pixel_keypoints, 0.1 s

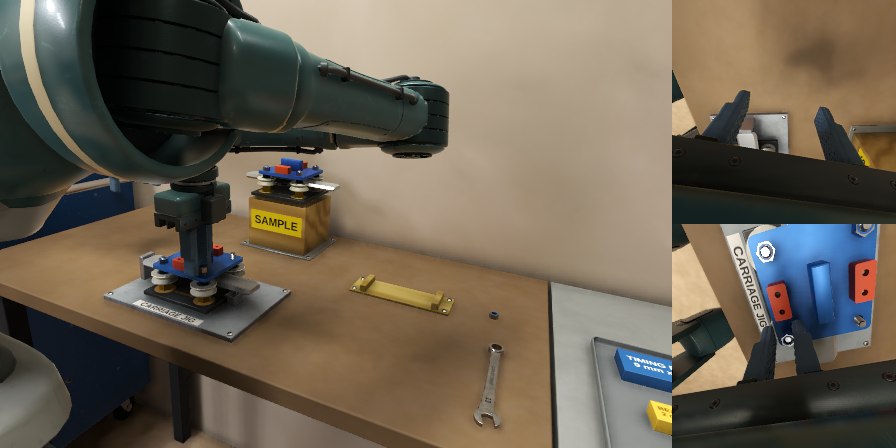R -211 62 665, -6 94 32, 41 -27 87, 19. L -387 -81 843, -6 95 31, 63 -21 75, 70. Base. Camera 365, 6 -95 -32

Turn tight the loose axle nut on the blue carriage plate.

R368449490363569493378557487 L295342499 B500500500
